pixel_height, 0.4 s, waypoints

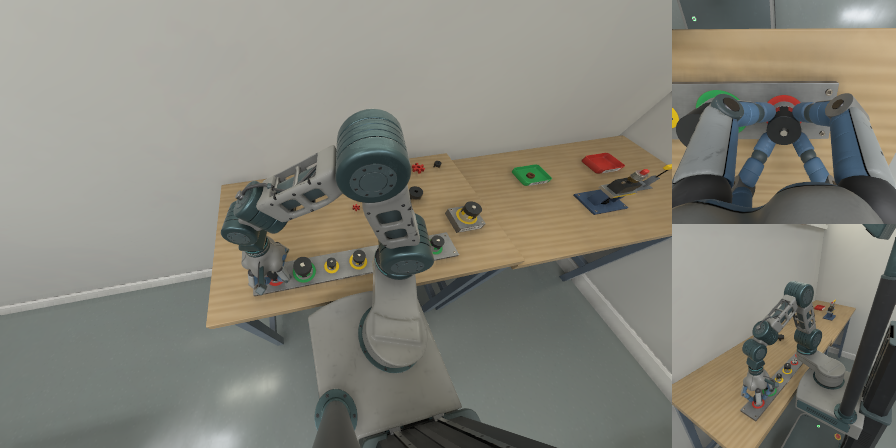R -187 635 253, 0 100 0, -83 0 56, 35, tips 0 -27 157, 27 0 156, 0 27 157, -27 0 156. Base. Head -12 56. Camera 685, 0 83 56, 100 0 0

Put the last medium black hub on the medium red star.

R272270061500501500516t500492500i507500501m500508500r493500501 B500500500 E501499
